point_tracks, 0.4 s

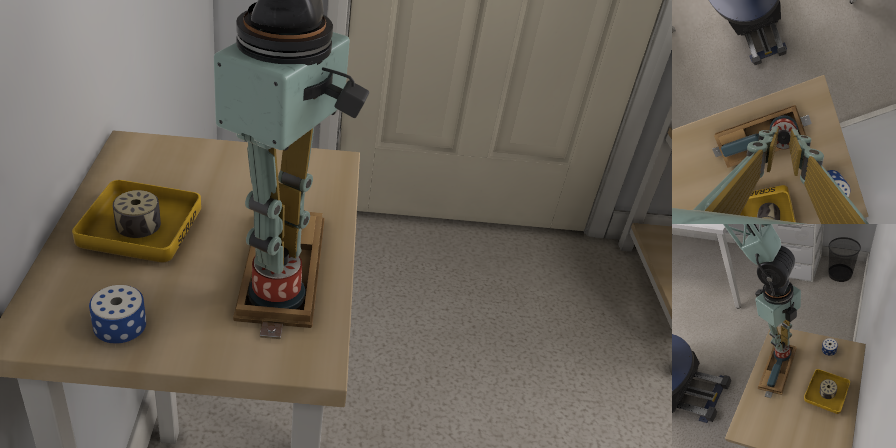R -65 22 841, -7 80 60, -51 49 -71, 23. Camera 609, 7 -80 -60
0: (280.1, 152.0, 0.770)
1: (287.9, 233.1, 0.856)
2: (266.7, 252.1, 0.826)

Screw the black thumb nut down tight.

0: (280.0, 151.9, 0.769)
1: (289.1, 237.7, 0.850)
2: (265.4, 247.3, 0.833)
